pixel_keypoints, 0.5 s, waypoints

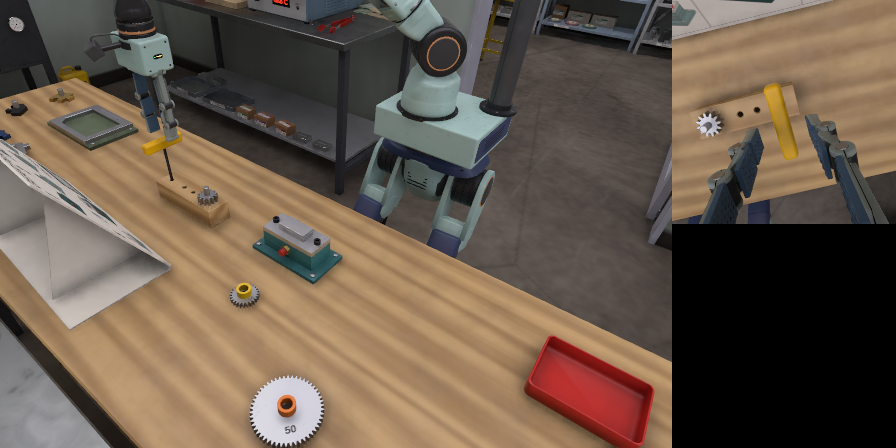R -362 -203 903, -3 77 63, -79 -40 46, 50. Base. Camera 596, 3 -78 -63

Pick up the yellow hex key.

R312292519337382518316367517 B500500500
